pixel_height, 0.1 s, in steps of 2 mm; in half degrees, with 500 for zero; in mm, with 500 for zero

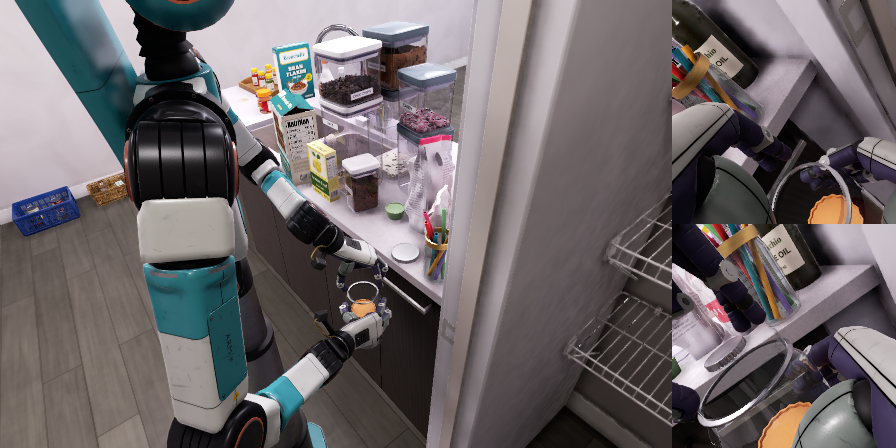R 4 749 668, -4 30 95, 100 0 4, 78, tips 15 3 123, 21 100 120, 4 94 123, -13 95 120, -28 92 103. L 7 672 665, 0 100 0, -99 0 -14, 71, tips 15 -4 122, 24 -90 123, 6 -90 123, -8 -32 78, -18 -32 71. Camera 1650, -5 59 80, 100 9 0

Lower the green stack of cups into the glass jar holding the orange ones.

R363303451500500500486t504546489i500486503m500484499r501493501l500500500 L362282490500500500501t500501500i500500500m500500500r500500499l500500501
